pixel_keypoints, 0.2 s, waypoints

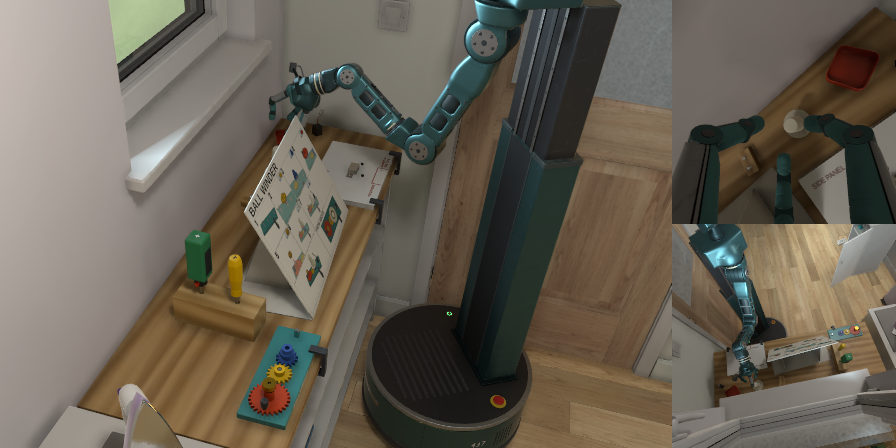R -144 -287 1949, -52 54 67, 86 36 37, 53, tips 0 -35 153, 31 18 153, -30 17 152. Base. Camera 1927, 6 -80 -60

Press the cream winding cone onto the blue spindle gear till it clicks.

R463326518430357517455377516t500500500i500500500m500500500 B500500500
